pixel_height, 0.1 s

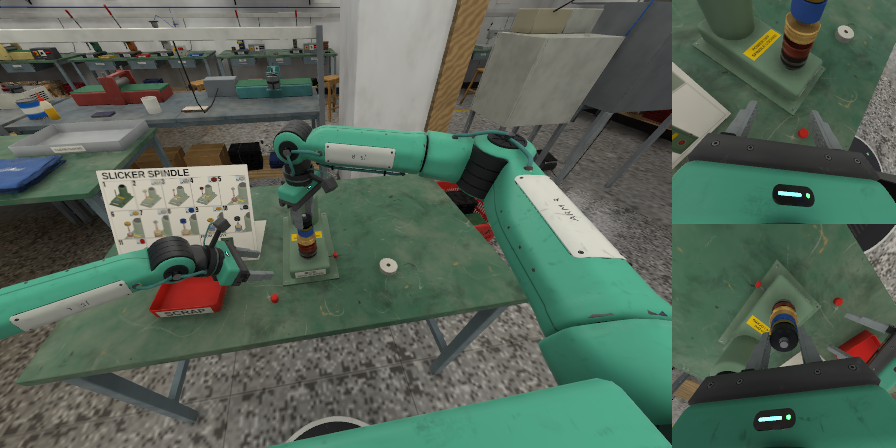R -83 412 458, 0 100 0, -48 0 -88, 39. L -200 506 382, 59 67 45, 60 0 -80, 76. Base. Head -9 43. Camera 609, 0 68 73, 100 0 0

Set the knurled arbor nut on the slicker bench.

R303217200500490500490 B500500500
